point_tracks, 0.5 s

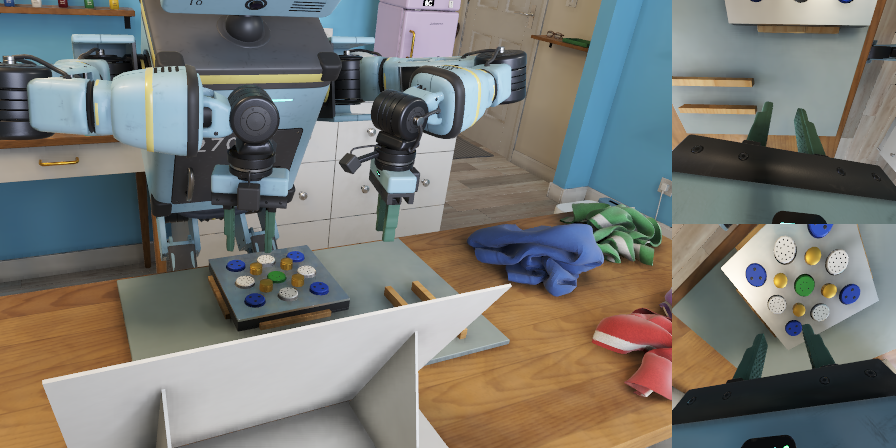R -136 30 895, -9 89 45, 99 5 9, 48. L 87 10 1007, -7 90 44, -21 -44 87, 30. Base. Camera 557, 8 -89 -44
0: (250.0, 170.9, 0.841)
1: (226.9, 240.8, 0.892)
2: (270.1, 242.9, 0.898)
10: (392.2, 164.7, 0.954)
11: (380.3, 222.1, 1.029)
12: (388.4, 234.9, 0.985)
base: (0.000, 0.000, 0.000)

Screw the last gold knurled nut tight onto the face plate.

0: (174.0, 149.7, 0.793)
1: (153.6, 224.5, 0.844)
2: (200.8, 226.9, 0.850)
10: (391.9, 164.7, 0.954)
11: (380.1, 222.1, 1.029)
12: (388.2, 234.9, 0.985)
